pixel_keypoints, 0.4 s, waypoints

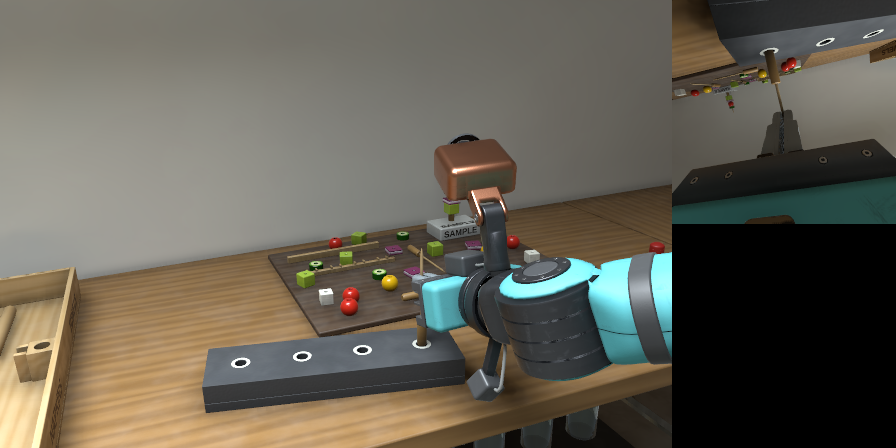R 107 71 698, -34 -3 94, -93 16 -33, 3. Base. Camera 419, -5 -95 -32

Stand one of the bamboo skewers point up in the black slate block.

R645639512598609511578615509 B500500500
